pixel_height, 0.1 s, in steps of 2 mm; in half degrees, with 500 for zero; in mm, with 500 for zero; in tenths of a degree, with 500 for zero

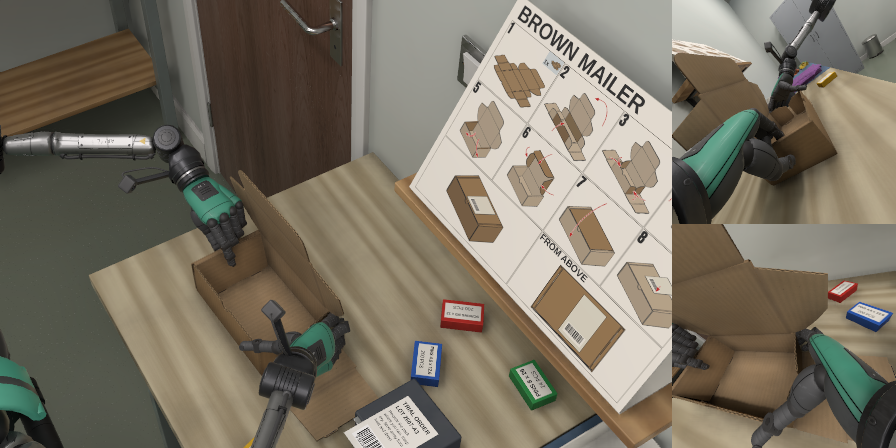R -83 1233 872, -49 63 61, 84 16 51, 96, tips 22 -34 110, 20 126 111, 4 126 112, -12 121 113, -28 117 92. L -195 1232 1031, 31 86 -40, -52 51 69, 7, tips 15 -32 124, 16 -63 126, 7 -45 63, -10 -43 56, -22 -42 51. Base. Camera 2083, 0 74 67, 100 1 0

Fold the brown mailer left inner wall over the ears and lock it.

R288334421501500499500t493502501i501498501m500499501r500500500 L226255427500500500499t499500499i499498499m500500500r500500501l500500500 B500500500
